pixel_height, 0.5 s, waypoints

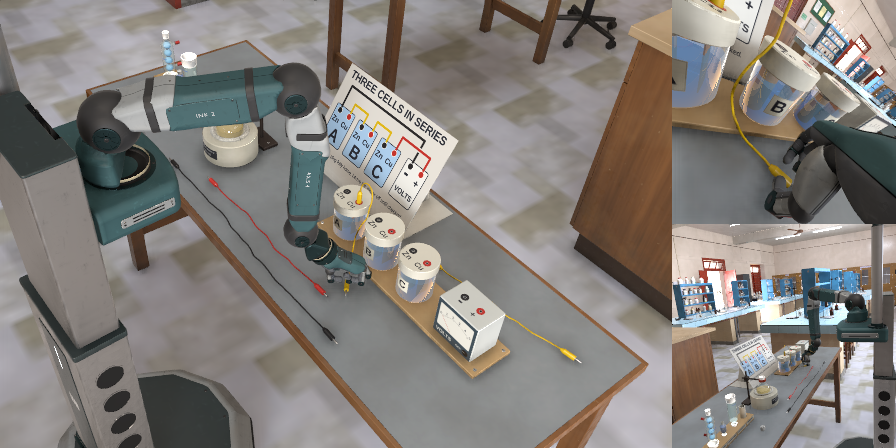R 91 1284 1151, 0 99 10, 100 0 -2, 11, tips 17 28 106, 18 65 108, 6 43 74. Base. Camera 1293, 3 69 73, 100 -5 0

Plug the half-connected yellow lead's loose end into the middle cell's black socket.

R346286000497495499494t501503500i501495500m500500500
